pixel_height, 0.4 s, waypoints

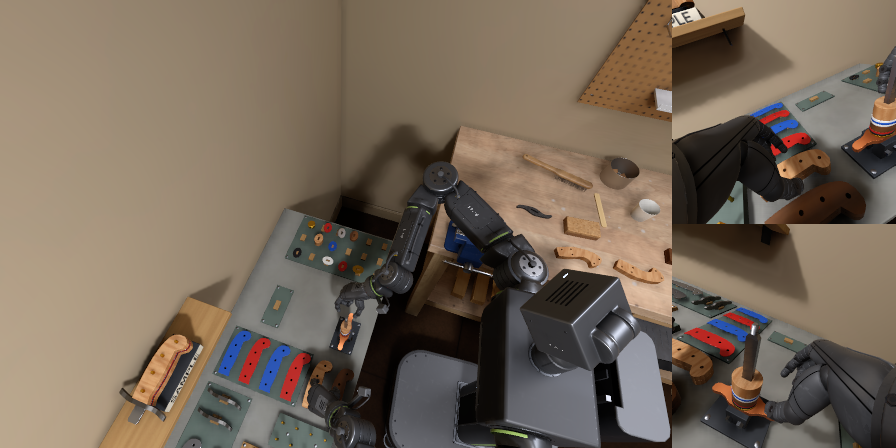R 24 1032 321, -16 91 -37, -94 -2 35, 23, tips 13 15 104, 12 64 105, 6 37 62, -8 35 54, -18 33 48. L -35 1039 126, 10 92 39, 93 5 -37, 24, tips 13 -14 104, 13 -64 106, 6 -36 62, -8 -34 55, -18 -33 50. Base. Camera 1122, -1 86 51, 100 1 0

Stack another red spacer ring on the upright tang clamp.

R345264042499498501501t500500500i500500500m500500500r500499502l500500502 L325384083500500500500t500500500i500500500m500500500r500500499l500500500 B500500500
